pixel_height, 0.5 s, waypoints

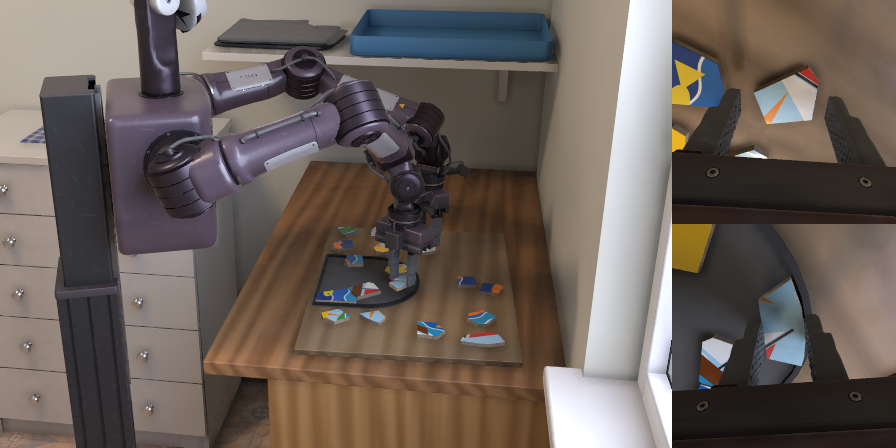R 136 829 1656, 0 100 -1, 77 0 -64, 31. L 209 834 1877, 1 100 0, 33 0 -94, 64. Base. Camera 883, 0 39 92, 100 0 0

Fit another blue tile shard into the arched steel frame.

R401276053501496500488 L427234049 B500500500
